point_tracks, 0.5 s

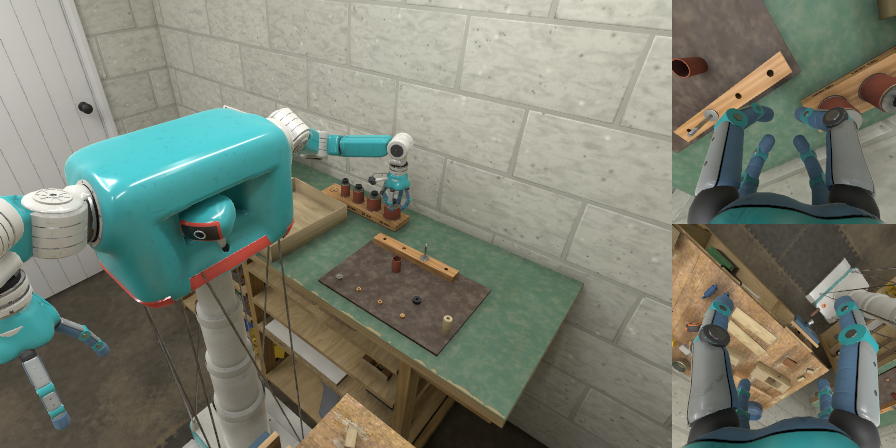R -365 194 507, -4 86 51, 68 -35 64, 126, tips 0 -73 123, 72 0 123, 0 72 123, -72 0 123. L 201 -65 1390, 1 81 58, -86 -29 42, 36, tips 0 25 123, 24 0 123, 0 -24 124, -25 0 123. Base. Camera 901, -1 -82 -58
0: (2.7, 307.4, 0.445)
1: (-35.5, 419.7, 0.459)
2: (101.0, 347.9, 0.554)
3: (0.000, -0.073, 0.123)
4: (0.072, 0.000, 0.123)
5: (0.000, 0.072, 0.123)
6: (-0.072, 0.000, 0.123)
10: (397.0, 172.2, 1.320)
11: (386.7, 201.5, 1.402)
12: (402.0, 205.9, 1.378)
13: (0.000, 0.025, 0.123)
14: (0.024, 0.000, 0.123)
15: (0.000, -0.024, 0.124)
16: (-0.025, 0.000, 0.123)
base: (0.000, 0.000, 0.000)

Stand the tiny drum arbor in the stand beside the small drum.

0: (2.6, 307.5, 0.445)
1: (-35.5, 419.7, 0.459)
2: (101.0, 347.9, 0.553)
10: (417.3, 185.2, 1.252)
11: (404.8, 216.7, 1.326)
12: (422.3, 218.4, 1.317)
13: (0.000, 0.024, 0.124)
14: (0.025, 0.000, 0.123)
15: (0.000, -0.025, 0.124)
16: (-0.024, 0.000, 0.123)
